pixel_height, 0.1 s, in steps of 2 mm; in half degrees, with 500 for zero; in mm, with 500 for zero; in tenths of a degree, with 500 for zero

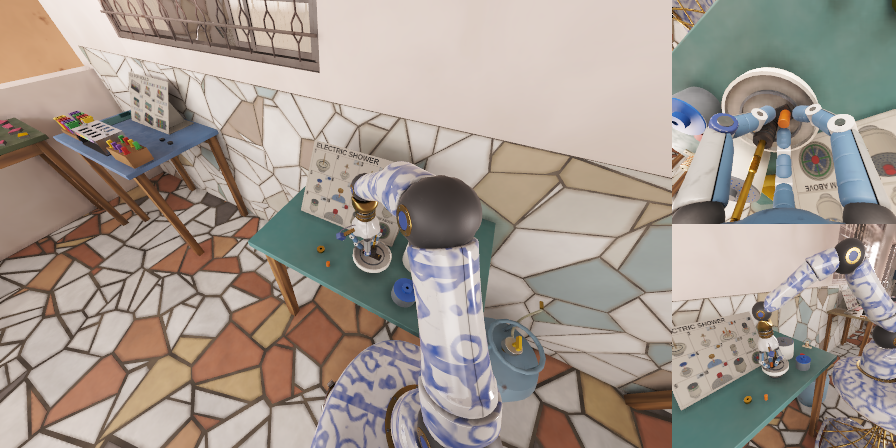R 104 628 448, 11 99 -7, 0 7 100, 24, tips 0 -20 147, 17 10 147, -17 10 147. Base. Camera 1527, 0 75 66, 100 0 0

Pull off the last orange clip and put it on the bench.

R365247450500500500498t500502500i498498500m502499500 B500500500
